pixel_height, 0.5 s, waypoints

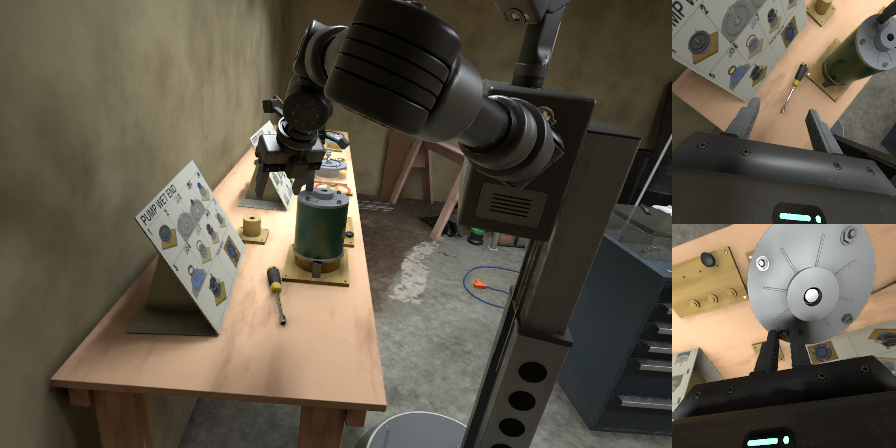R -37 358 1102, 0 100 0, -3 0 -100, 16. L -85 257 753, -24 87 44, 88 0 48, 65. Base. Camera 575, 4 39 92, 99 -10 0

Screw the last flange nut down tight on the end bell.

R309184218499382500500 L278188318 B500500500
